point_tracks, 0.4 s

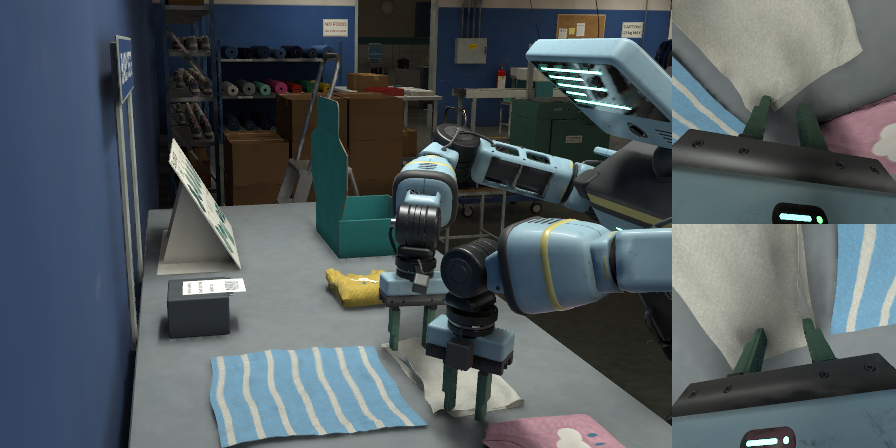R 129 205 1248, -4 97 22, -97 1 -23, 48. L 184 258 1019, -1 96 28, 84 16 -51, 35. Base. Camera 515, 0 -97 -24
0: (413.7, 274.6, 1.221)
1: (427.7, 339.6, 1.256)
2: (390.5, 341.5, 1.241)
10: (469.7, 327.2, 0.985)
11: (482.8, 410.4, 1.005)
12: (446.2, 399.0, 1.033)
base: (0.000, 0.000, 0.000)

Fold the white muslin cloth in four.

0: (413.5, 271.5, 1.221)
1: (427.2, 336.6, 1.255)
2: (390.1, 338.4, 1.240)
10: (470.4, 320.9, 0.983)
11: (483.5, 404.4, 1.003)
12: (446.9, 393.3, 1.031)
